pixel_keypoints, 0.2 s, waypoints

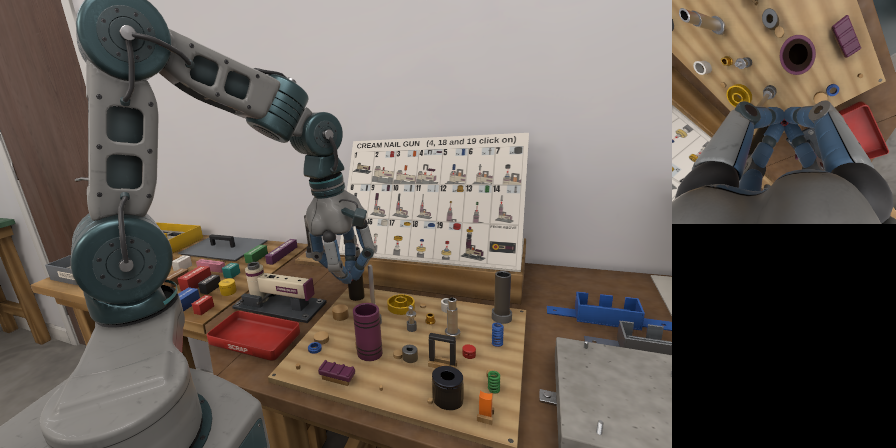R 22 90 731, 22 91 36, -93 8 35, 7, tips 0 -12 157, 13 0 157, 0 13 157, -13 0 157. Base. Camera 446, -11 -94 -31

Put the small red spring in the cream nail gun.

R487463512506551510496551509t500507496i490500495m500489494r510500495
